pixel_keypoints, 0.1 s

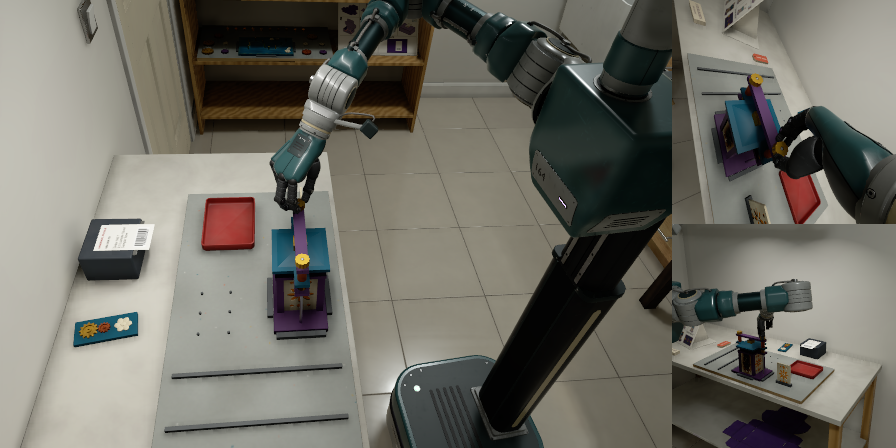R -71 -44 994, -6 70 71, -64 52 -56, 18, tips 15 31 124, 24 63 125, 6 64 125, -10 42 57, -22 41 52. Base. Camera 916, 6 -70 -71

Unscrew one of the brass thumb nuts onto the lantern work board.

R463392500465460497460470503t502518494i498490497m501490496r499501499l500500500
